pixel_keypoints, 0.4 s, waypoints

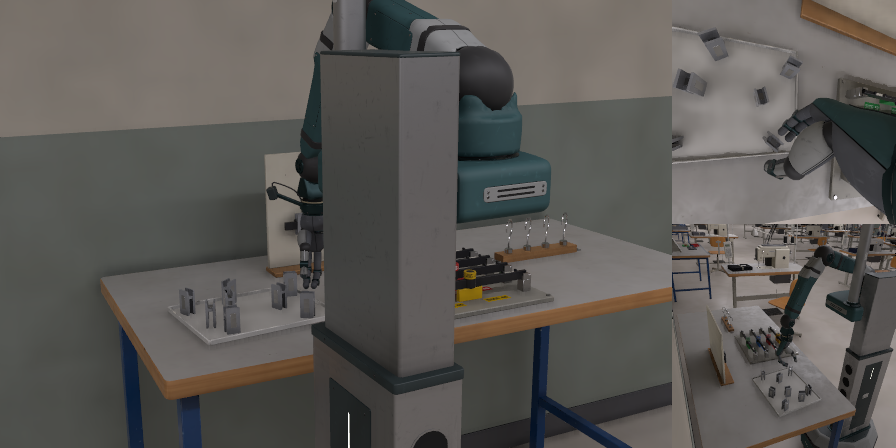R -61 112 1718, -9 91 -39, 15 40 90, 44, tips 15 17 124, 21 77 126, 4 76 125. Base. Camera 593, -1 -97 -23

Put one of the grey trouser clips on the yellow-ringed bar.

R477530505467600504474617507t500500500i500500500m500500500 B500500500
